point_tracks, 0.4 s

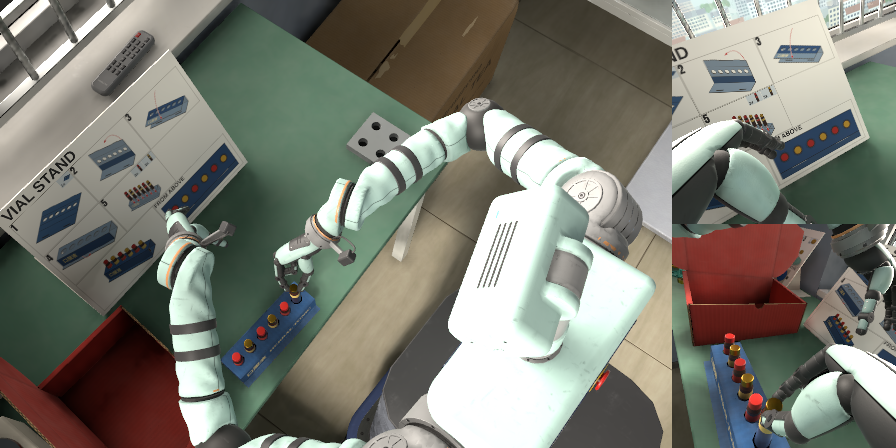R -77 112 1314, -1 79 61, -100 -3 2, 4, tips 13 27 104, 13 50 106, 6 37 53. L -238 6 1307, 33 2 94, 77 58 -28, 81, tips 13 11 103, 18 -89 104, 3 -89 105. Base. Camera 1367, 1 -37 -93
0: (290.2, 233.0, 1.241)
1: (298.8, 285.5, 1.314)
2: (285.5, 285.1, 1.315)
3: (0.013, 0.027, 0.104)
4: (0.013, 0.050, 0.106)
5: (0.006, 0.037, 0.053)
10: (165.1, 224.7, 1.194)
11: (222.4, 242.7, 1.293)
12: (182.2, 210.1, 1.321)
13: (0.013, 0.011, 0.103)
14: (0.018, -0.089, 0.104)
15: (0.003, -0.089, 0.105)
base: (0.000, 0.000, 0.000)

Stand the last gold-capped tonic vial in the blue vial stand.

0: (290.5, 235.6, 1.251)
1: (297.8, 287.5, 1.324)
2: (286.8, 287.2, 1.324)
3: (0.014, 0.040, 0.100)
4: (0.015, 0.038, 0.101)
10: (165.1, 224.7, 1.194)
11: (222.3, 242.7, 1.293)
12: (182.1, 210.1, 1.321)
13: (0.013, 0.010, 0.103)
14: (0.018, -0.089, 0.105)
